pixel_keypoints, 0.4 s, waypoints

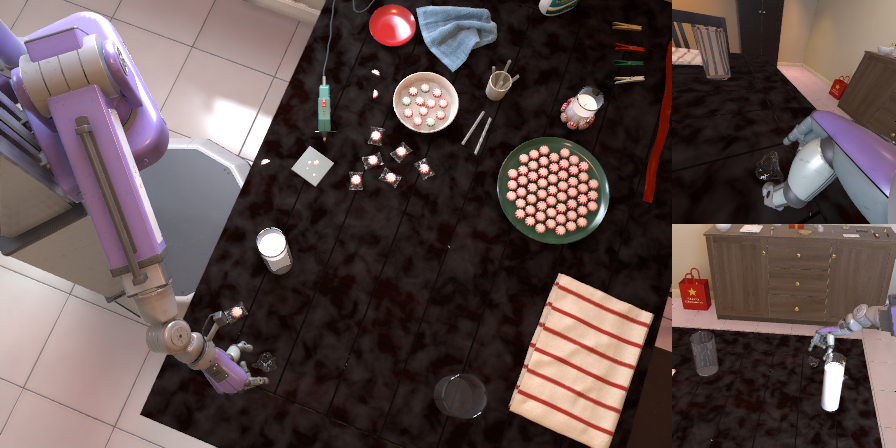R -170 300 1421, 42 0 91, 47 86 -22, 36, tips 15 9 122, 15 86 123, 7 36 87, -9 32 78, -19 32 70. Camera 1501, 0 -25 -97

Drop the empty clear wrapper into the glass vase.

R399720527423684525436723525t500500500i500500500m500500500r500500500l500500500
